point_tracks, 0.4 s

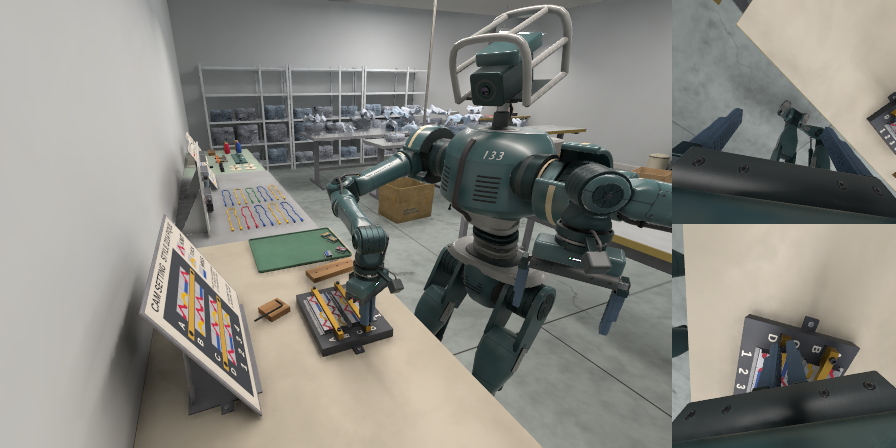R 74 227 799, 1 93 38, -64 30 -71, 9. L 366 143 546, 0 93 38, -80 -23 55, 110. Base. Camera 574, 0 -92 -38
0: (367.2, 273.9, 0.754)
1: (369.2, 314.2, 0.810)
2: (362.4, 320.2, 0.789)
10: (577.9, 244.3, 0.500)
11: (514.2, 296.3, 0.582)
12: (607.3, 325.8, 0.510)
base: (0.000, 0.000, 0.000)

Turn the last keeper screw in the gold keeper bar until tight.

0: (366.9, 273.7, 0.755)
1: (369.5, 317.3, 0.799)
2: (361.1, 316.8, 0.801)
10: (577.9, 244.2, 0.500)
11: (514.2, 296.2, 0.582)
12: (607.3, 325.7, 0.510)
